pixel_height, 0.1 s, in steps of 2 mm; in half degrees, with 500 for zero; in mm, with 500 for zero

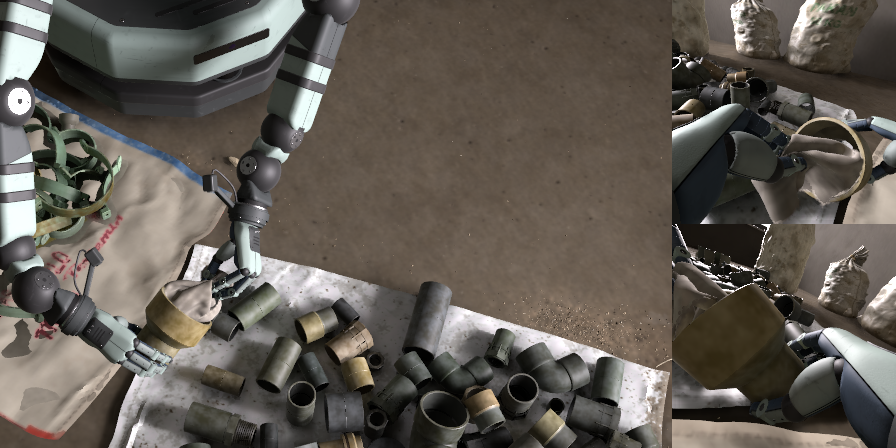R -180 1516 646, 60 79 14, 57 -30 -76, 61, tips 12 5 105, 17 78 105, 3 78 105, -10 71 102. L -92 1460 722, -67 54 -50, -57 5 82, 4, tips 13 -27 105, 18 -43 106, 3 -44 106, -11 -39 102. Camera 1555, 6 86 50, 100 -7 0

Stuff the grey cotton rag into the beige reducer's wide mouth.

R151345020500500500485t503528496i499482499m500489499r500500500 L200292047500500500496t503467485i497520491m501511494r500501499
